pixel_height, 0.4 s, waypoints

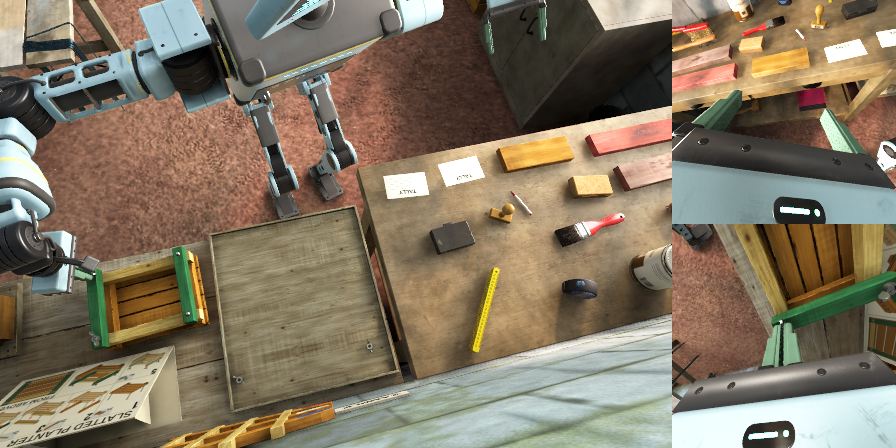R -500 832 173, -1 100 0, 12 0 -99, 2. L 484 781 766, 26 57 -78, -92 39 -2, 110. Base. Camera 964, 3 94 33, 100 -3 0

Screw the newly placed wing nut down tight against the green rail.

R086274124500514502499 L515042183500500500500 B500500500
